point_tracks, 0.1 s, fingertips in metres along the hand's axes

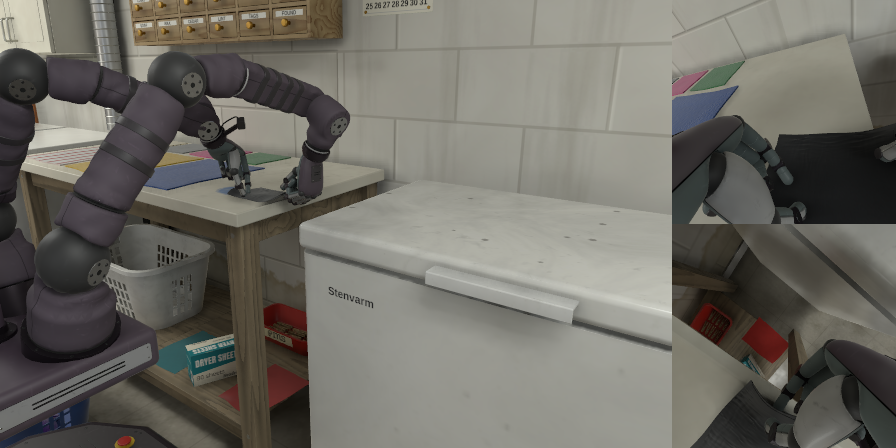R -125 -84 1337, -70 24 67, 34 94 2, 0, tips 15 32 140, 15 54 141, 7 35 80, -9 32 70, -22 32 63. L -235 -87 1375, 27 94 21, -15 26 -95, 9, tips 15 -23 140, 15 -60 141, 7 -35 80, -9 -32 70, -22 -32 63. Camera 1181, -2 -95 -30
0: (317.9, 175.5, 1.257)
1: (284.2, 186.1, 1.337)
2: (286.9, 193.6, 1.337)
3 thumb: (0.015, 0.032, 0.140)
4 index: (0.015, 0.054, 0.141)
5 middle: (0.007, 0.035, 0.080)
6 ring: (-0.009, 0.032, 0.070)
7 little: (-0.022, 0.032, 0.063)
10: (230.0, 144.5, 1.349)
11: (242.5, 190.5, 1.361)
12: (246.1, 188.3, 1.389)
13 thumb: (0.015, -0.023, 0.140)
14 index: (0.015, -0.060, 0.141)
15 middle: (0.007, -0.035, 0.080)
16 ring: (-0.009, -0.032, 0.070)
17 little: (-0.022, -0.032, 0.063)

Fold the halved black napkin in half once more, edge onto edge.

0: (318.0, 176.9, 1.257)
1: (284.3, 187.4, 1.338)
2: (287.1, 195.0, 1.338)
3 thumb: (0.015, 0.037, 0.140)
4 index: (0.015, 0.049, 0.141)
7 little: (-0.022, 0.032, 0.062)
10: (230.0, 145.3, 1.350)
11: (242.4, 191.3, 1.361)
12: (245.9, 189.1, 1.389)
14 index: (0.016, -0.060, 0.141)
